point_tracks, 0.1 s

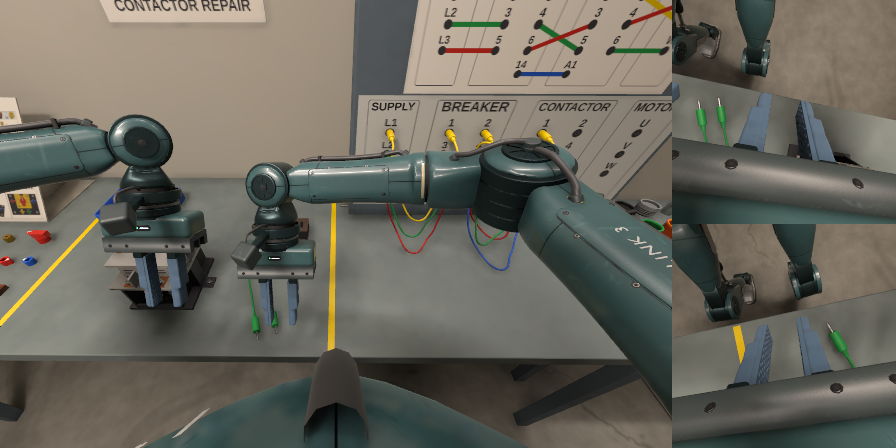R -88 146 434, 0 97 24, -100 0 1, 26. L -240 102 386, -1 97 25, -100 -1 0, 26. Base. Head 0 44. Camera 494, 0 -72 -69
0: (276.4, 242.9, 0.405)
1: (294.7, 314.3, 0.434)
2: (265.7, 314.1, 0.435)
10: (152.9, 212.3, 0.356)
11: (149.8, 294.8, 0.386)
12: (182.4, 295.1, 0.386)
base: (0.000, 0.000, 0.000)
head: (0.000, 0.767)

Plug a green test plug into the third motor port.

0: (276.5, 242.8, 0.405)
1: (294.7, 314.3, 0.434)
2: (265.8, 314.1, 0.435)
10: (153.1, 212.3, 0.356)
11: (149.9, 294.7, 0.386)
12: (182.5, 295.0, 0.386)
base: (-0.003, 0.021, 0.000)
